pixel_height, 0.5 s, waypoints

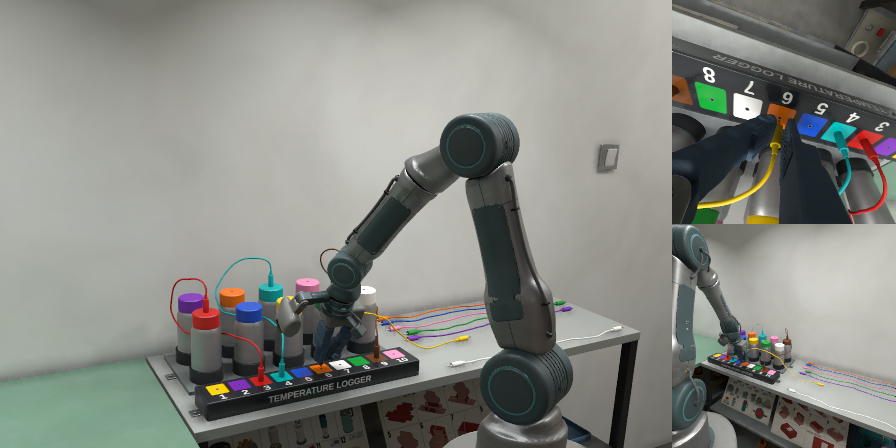R -13 615 1402, -22 93 31, -87 -4 -49, 11. Base. Camera 691, 1 22 98, 100 -3 0

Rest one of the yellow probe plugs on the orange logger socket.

R320360063500500500489 B500500500
